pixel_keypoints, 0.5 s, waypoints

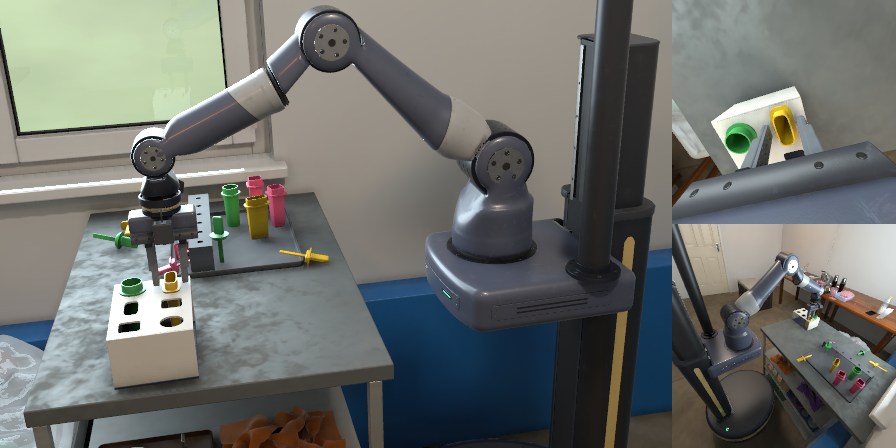R -288 91 1371, 4 93 36, 98 -11 16, 38. Base. Camera 683, -4 -93 -36

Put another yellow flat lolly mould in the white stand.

R338430527330526529362524523 B500500500
